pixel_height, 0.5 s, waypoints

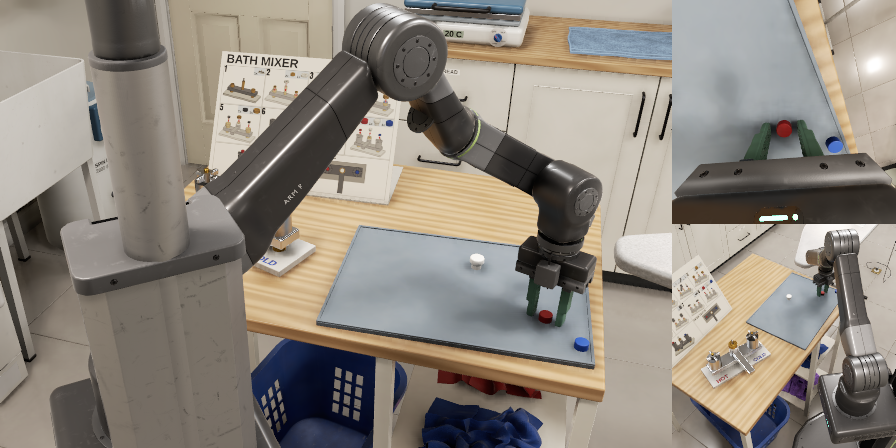R 344 715 923, 0 100 0, 81 0 -59, 38. Base. Camera 737, 0 51 86, 100 0 0

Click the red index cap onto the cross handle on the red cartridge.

R545306033500500500472 B500500500
